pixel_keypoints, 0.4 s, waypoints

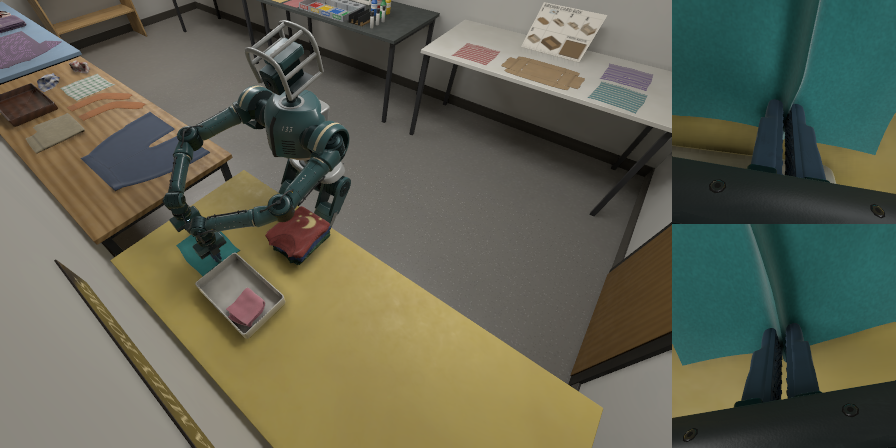R -618 38 1394, 2 62 78, -72 55 -42, 6. L -487 139 1310, 2 62 78, 71 -56 43, 5. Base. Camera 1125, -2 -62 -78

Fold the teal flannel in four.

R345475479359500481351507476 L370514479380539477377543480 B500500500
